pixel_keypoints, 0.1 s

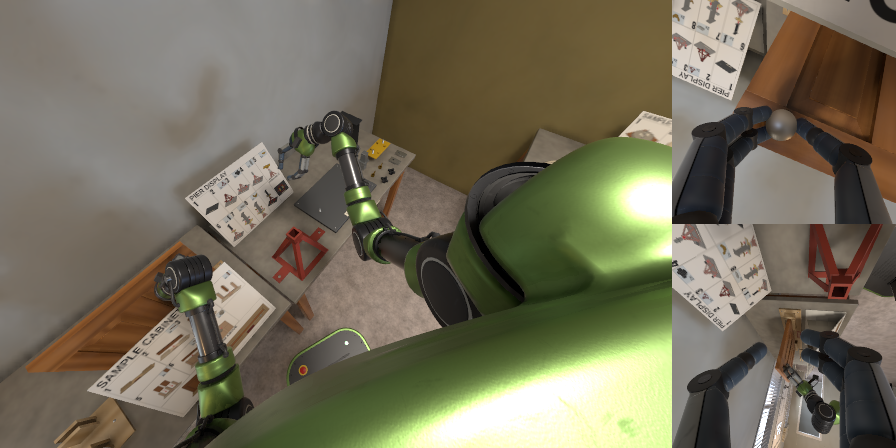R -170 -184 798, -55 67 50, 73 68 -10, 36, tips 0 -27 146, 12 26 146, -12 26 147. L -492 134 707, -53 -17 83, -51 84 -15, 21, tips 0 19 145, 12 -21 146, -12 -17 146. Base. Camera 960, 0 -52 -86

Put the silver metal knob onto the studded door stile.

R467376500446413499455425501t500500500i500501500m500501500 L347573518337568496344558505t500490497i500510497m500504499 B500500500
